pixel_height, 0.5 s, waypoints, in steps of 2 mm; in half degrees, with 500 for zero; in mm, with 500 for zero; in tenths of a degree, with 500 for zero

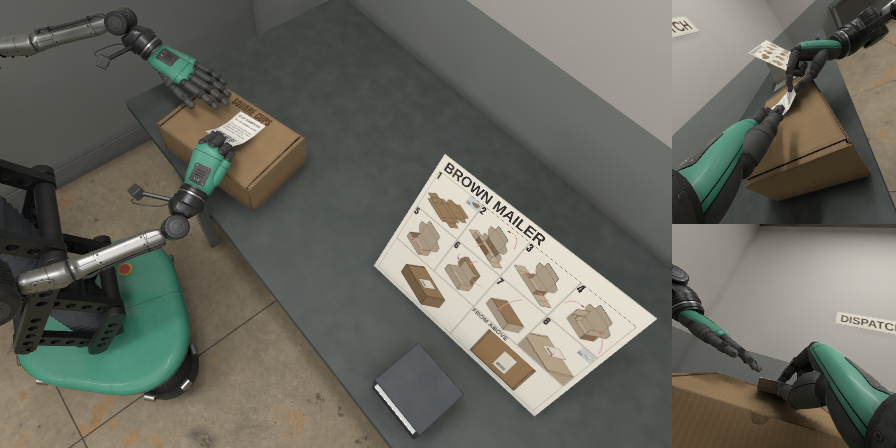R -237 851 681, 22 40 89, 37 -88 31, 0, tips 15 44 123, 17 54 124, 6 45 63, -10 43 56, -22 41 51. L -322 883 813, 22 97 -12, -86 25 45, 30, tips 55 -104 74, 27 -143 97, 4 -154 102, -18 -145 97, -40 -123 85. Base. Camera 1794, 2 87 49, 100 -2 0

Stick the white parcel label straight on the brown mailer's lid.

R218140469500500499500t503516494i504482492m500500500r500500500l501499501 L194105454500501500501t500500500i500500500m500500500r500501500 B500500500
